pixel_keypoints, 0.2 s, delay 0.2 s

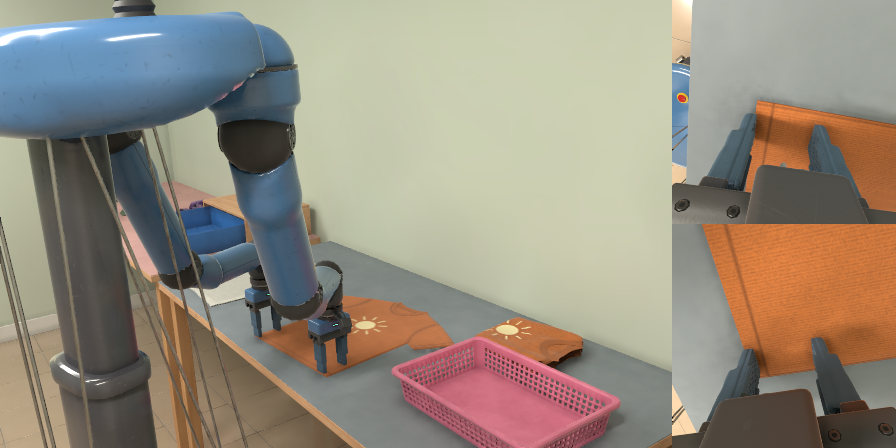R -10 338 1631, 6 97 25, 79 -20 58, 51. L -189 288 1847, 6 97 25, 79 -20 58, 51. Base. Camera 759, -6 -97 -25

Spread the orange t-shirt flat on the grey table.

R492640501484714502505701500 L427594500
